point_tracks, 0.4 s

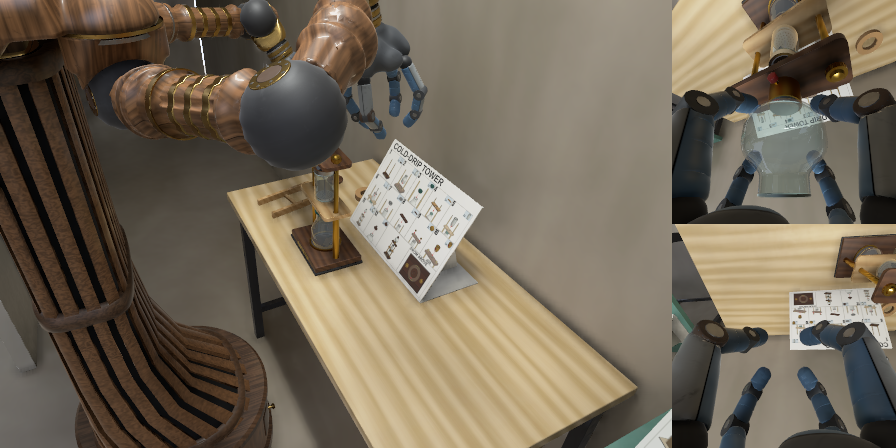R 98 -202 944, 27 75 60, 38 -66 65, 62, tips 0 -41 178, 41 0 178, 0 41 179, -40 1 179. L -32 -264 1245, 52 73 44, -52 -14 84, 97, tips 0 57 178, 57 0 178, 0 -59 178, -60 0 178. Base. Camera 1642, 0 -82 -58
0: (372.4, 58.5, 0.872)
1: (379.2, 129.4, 0.917)
2: (392.7, 107.3, 0.971)
3: (0.000, -0.041, 0.178)
4: (0.041, 0.000, 0.178)
5: (0.000, 0.041, 0.179)
6: (-0.040, 0.001, 0.179)
10: (296.4, 78.3, 1.192)
11: (311.6, 119.9, 1.295)
12: (334.4, 118.3, 1.196)
13: (0.000, 0.057, 0.178)
14: (0.057, 0.000, 0.178)
15: (0.000, -0.059, 0.178)
16: (-0.060, 0.000, 0.178)
base: (0.000, 0.000, 0.000)

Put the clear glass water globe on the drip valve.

0: (372.4, 58.5, 0.872)
1: (379.2, 129.4, 0.917)
2: (392.7, 107.2, 0.971)
4: (0.041, 0.000, 0.179)
5: (0.000, 0.040, 0.179)
10: (294.2, 69.6, 1.181)
11: (306.9, 112.6, 1.287)
12: (331.8, 111.6, 1.184)
13: (0.000, 0.063, 0.178)
14: (0.062, 0.000, 0.178)
15: (0.000, -0.064, 0.178)
16: (-0.064, 0.001, 0.179)
